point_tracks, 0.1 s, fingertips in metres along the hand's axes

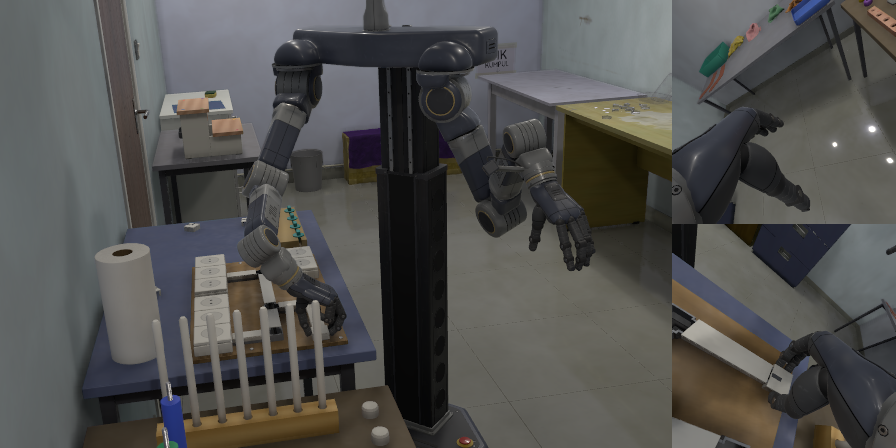R -33 224 1629, 6 94 32, 99 -10 12, 33, tips 15 21 125, 24 70 126, 6 70 125, -10 42 58, -21 41 53. L 419 59 1467, 6 94 32, -42 -27 87, 96, tips 15 12 123, 21 -106 124, 4 -106 125, -13 -107 122, -28 -104 102. Base. Camera 772, -6 -94 -33
0: (315.7, 276.0, 1.590)
1: (307.1, 329.0, 1.625)
2: (331.7, 326.1, 1.632)
3 thumb: (0.015, 0.021, 0.125)
4 index: (0.024, 0.070, 0.126)
5 middle: (0.006, 0.070, 0.125)
6 ring: (-0.010, 0.042, 0.058)
7 little: (-0.021, 0.041, 0.053)
10: (553.9, 194.2, 1.428)
11: (532.4, 244.8, 1.517)
12: (572.4, 263.1, 1.416)
13 thumb: (0.015, 0.012, 0.123)
14 index: (0.021, -0.106, 0.124)
15 middle: (0.004, -0.106, 0.125)
16 ring: (-0.013, -0.107, 0.122)
17 little: (-0.028, -0.104, 0.102)
base: (0.000, 0.000, 0.000)

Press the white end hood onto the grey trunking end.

0: (315.6, 275.9, 1.590)
1: (305.8, 329.1, 1.625)
2: (332.6, 325.9, 1.632)
3 thumb: (0.015, 0.019, 0.125)
4 index: (0.024, 0.074, 0.126)
5 middle: (0.006, 0.074, 0.125)
10: (554.0, 194.4, 1.427)
11: (532.4, 244.9, 1.517)
12: (572.5, 263.3, 1.416)
